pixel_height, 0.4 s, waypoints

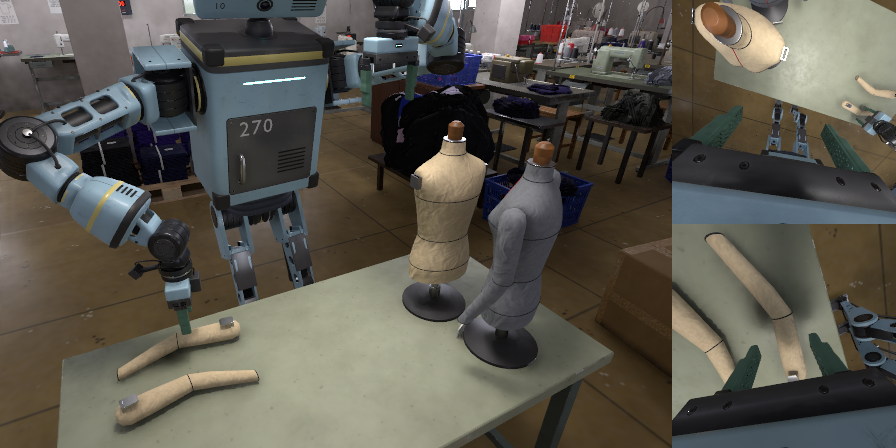R -348 649 765, 0 100 0, -28 0 96, 68. L 115 190 952, 0 100 0, -84 0 -54, 110. Base. Camera 733, 0 47 88, 100 0 0

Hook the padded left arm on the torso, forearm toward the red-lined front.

R190333033500500499500 L388097543 B500500500
